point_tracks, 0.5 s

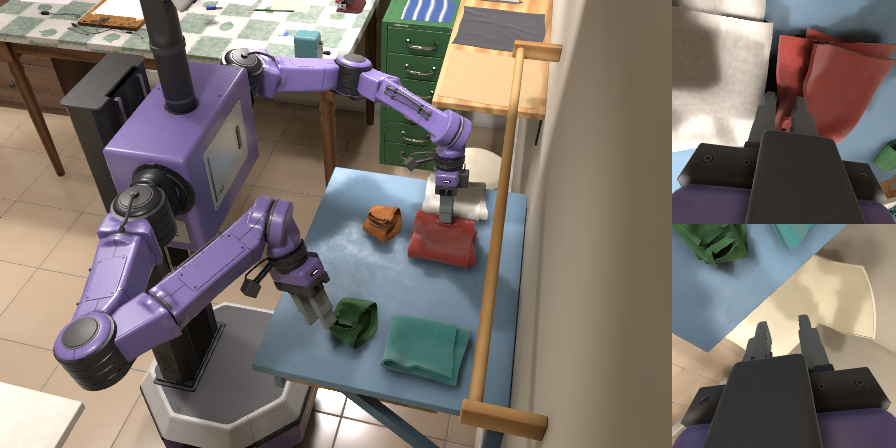R -29 168 1158, 38 83 41, 69 5 -72, 34. L 260 -22 1522, 3 88 48, -25 47 -85, 22. Base. Camera 1865, -3 -72 -70
0: (291.8, 263.0, 1.108)
1: (309.0, 314.3, 1.177)
2: (329.2, 318.9, 1.138)
10: (447.8, 166.9, 1.465)
11: (444.2, 217.7, 1.504)
12: (446.1, 209.6, 1.540)
base: (0.000, 0.000, 0.000)

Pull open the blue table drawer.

0: (291.7, 262.7, 1.108)
1: (308.9, 314.1, 1.177)
2: (329.2, 318.6, 1.138)
10: (447.4, 163.4, 1.457)
11: (443.9, 214.2, 1.500)
12: (445.8, 205.7, 1.534)
